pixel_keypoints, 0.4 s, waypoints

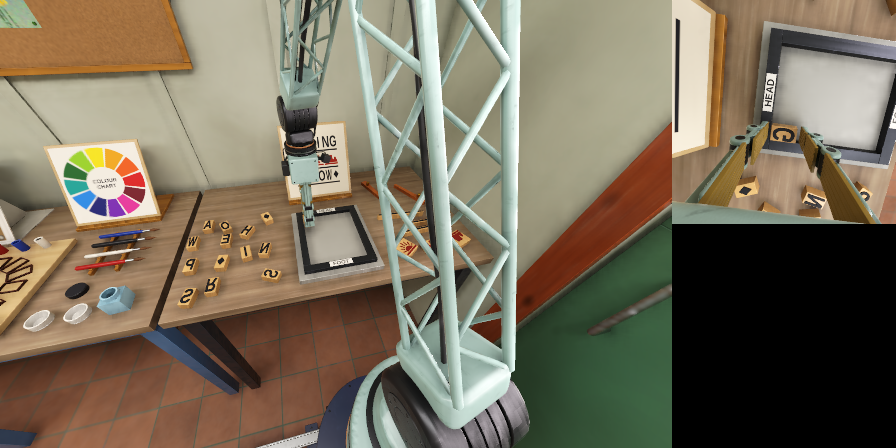R -100 -35 806, 0 74 68, 22 66 -72, 62. Base. Head -29 43. Camera 584, 0 -73 -68

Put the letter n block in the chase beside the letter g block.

R467437486469470488472492487 B500500500 E501500
